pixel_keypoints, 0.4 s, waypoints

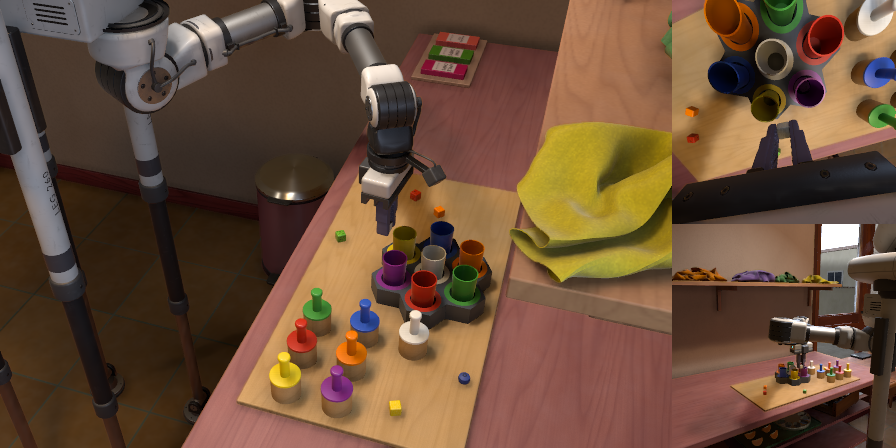R 84 -1 1239, 1 78 63, -43 57 -70, 16. Base. Camera 888, 0 -78 -62

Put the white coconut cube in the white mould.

R600426469597508471593525472 B500500500
